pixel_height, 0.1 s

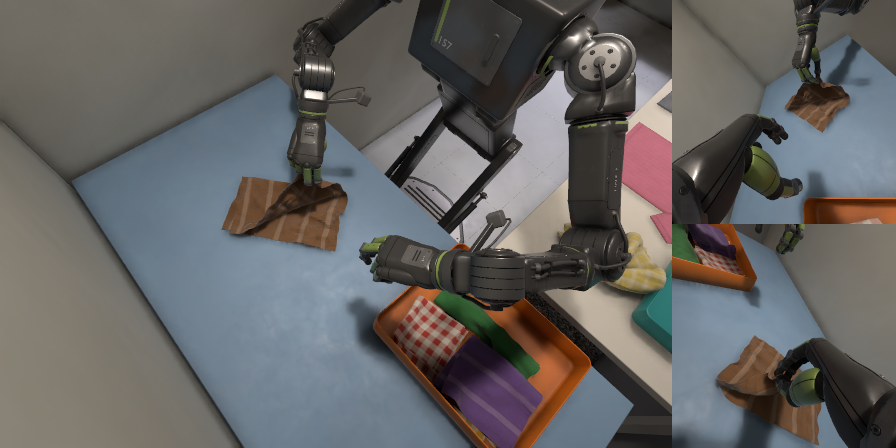R -13 711 501, 0 100 -2, -14 -2 -99, 0, tips 16 45 122, 24 57 125, 6 57 124, -10 43 56, -22 42 51. L 131 629 243, -12 99 7, 86 13 -49, 63, tips 15 -8 124, 23 -86 125, 7 -86 125, -10 -40 66, -21 -39 60. Base. Camera 830, 5 88 46, 100 -5 0

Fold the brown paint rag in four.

R316178110500500500500t502513494i497491497m499493497r500500500l500500500 L388267201500500500501t500500500i500500500m500500500r500500500l501500499 B500500500
